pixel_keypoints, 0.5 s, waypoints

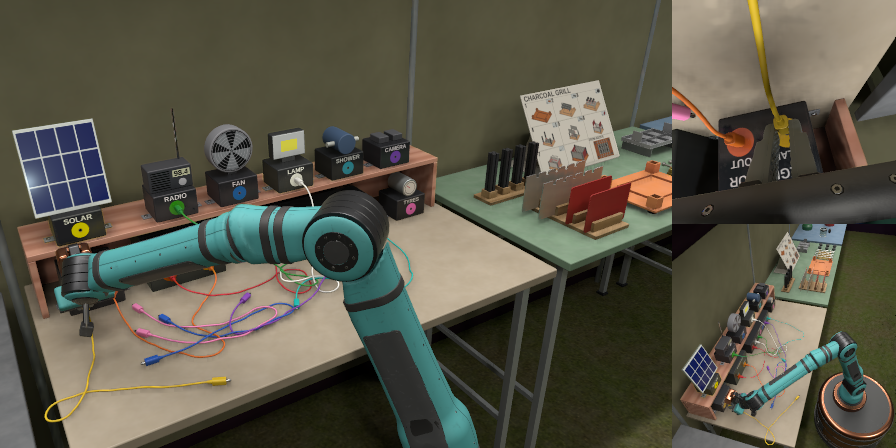R -566 178 1372, -37 33 87, -86 24 -45, 12. Base. Camera 819, -1 -89 -45

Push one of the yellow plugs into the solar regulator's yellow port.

R250592513253608509244613513
